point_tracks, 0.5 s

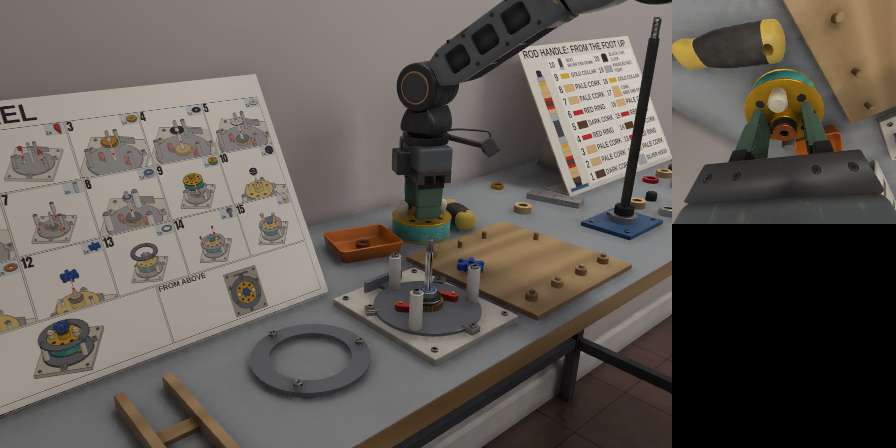R 137 -29 955, 1 93 37, 20 36 -91, 41. Base. Camera 1119, -1 -93 -36
0: (424.8, 129.8, 0.911)
1: (415.0, 198.4, 0.983)
2: (427.8, 211.1, 0.928)
base: (0.000, 0.000, 0.000)

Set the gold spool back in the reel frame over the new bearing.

0: (424.8, 129.7, 0.911)
1: (419.1, 202.4, 0.965)
2: (423.4, 206.6, 0.946)
